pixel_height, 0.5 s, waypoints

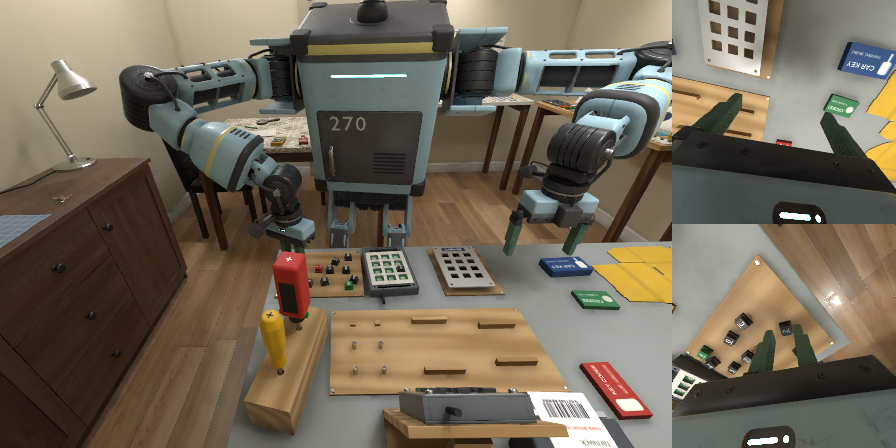R -116 476 586, 2 100 0, -86 1 51, 26. L 400 382 495, -1 100 -1, 100 1 0, 110. Base. Camera 510, -1 53 85, 100 3 0

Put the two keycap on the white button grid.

R294264020500500500495 L538247127501500500500 B500500500
